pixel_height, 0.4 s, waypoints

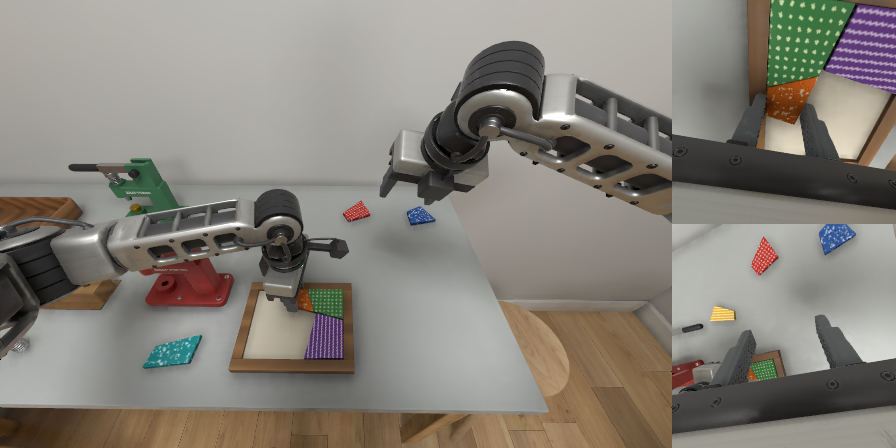R 117 263 336, -11 88 46, 98 16 -6, 66. L -79 452 260, 0 100 1, -13 1 -99, 38. Base. Head 3 45. Camera 483, 0 70 71, 100 0 0

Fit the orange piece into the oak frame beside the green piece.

R407192221500500500500 L294294030500500500515 B500500500
